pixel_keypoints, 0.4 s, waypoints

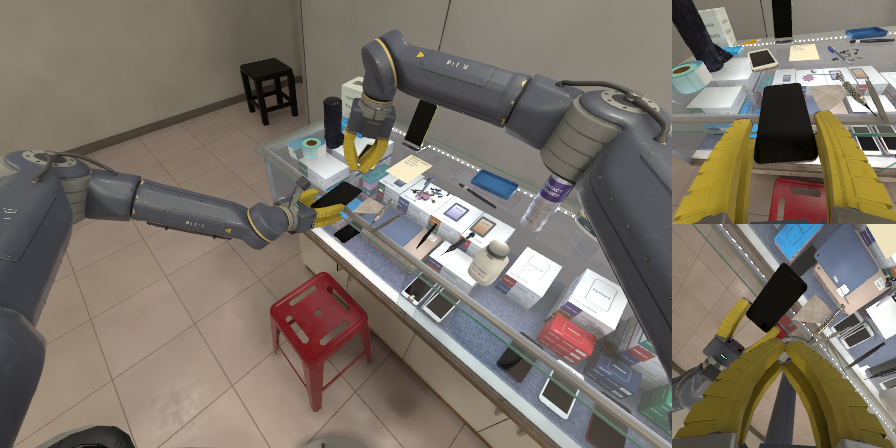R 54 -141 707, -17 65 74, 98 18 6, 0. L -25 -56 822, 60 -26 75, 76 47 -45, 75. Camera 1484, 0 -68 -73

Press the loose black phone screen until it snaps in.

R572354350550429370563432368 L485448505523448508502430501
